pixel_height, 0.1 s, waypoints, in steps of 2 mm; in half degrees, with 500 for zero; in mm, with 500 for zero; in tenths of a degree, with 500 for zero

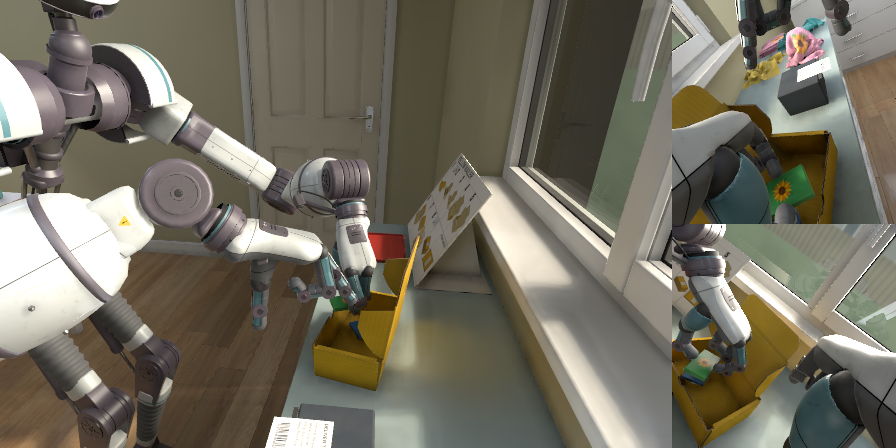R -42 350 508, 20 98 4, 96 -20 18, 85, tips 22 -14 152, 22 129 153, 9 54 93. L 35 452 671, -1 100 0, -30 0 95, 20, tips 24 -30 134, 25 -84 135, 9 -56 78. Base. Camera 1346, 1 39 92, 100 -1 0

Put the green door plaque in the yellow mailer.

R304306498500500500500t500501500m500501500 L354328429499498500485t501487495i502514494m500500500 B500500500
